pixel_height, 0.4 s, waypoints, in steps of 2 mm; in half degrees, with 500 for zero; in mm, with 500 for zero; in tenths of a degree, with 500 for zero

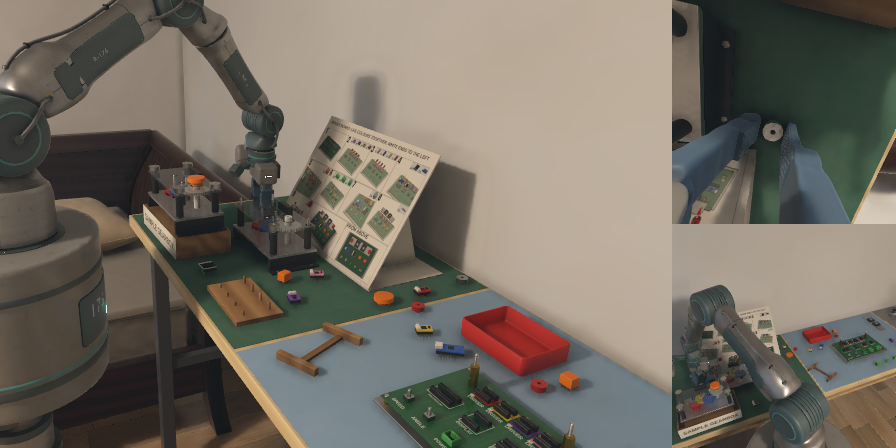R -166 543 1512, -3 100 8, -39 -9 92, 30. Base. Camera 1363, 2 35 94, 100 -5 0

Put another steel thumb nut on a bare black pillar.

R259217405500500500500 B500500500
